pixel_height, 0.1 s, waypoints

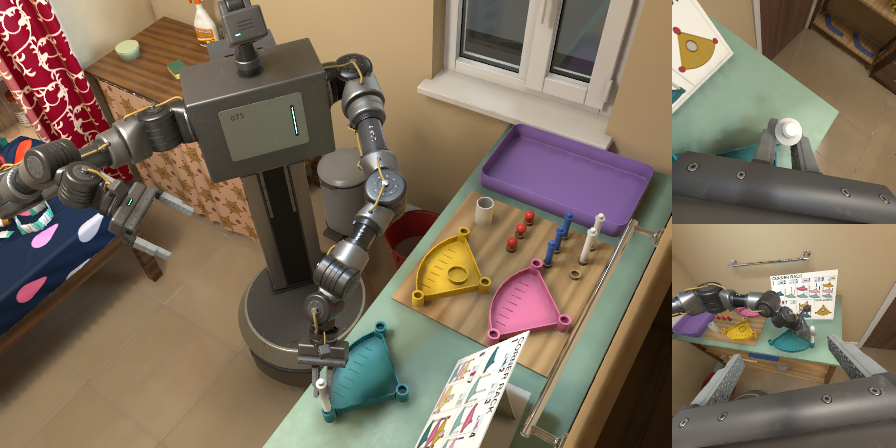R -423 914 818, 82 53 -20, -24 0 -97, 110. L -161 1298 635, -10 78 -62, -99 0 16, 18. Base. Camera 1444, -7 75 66, 100 10 0

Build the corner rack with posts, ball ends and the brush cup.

R176230530 L322391142500500500482
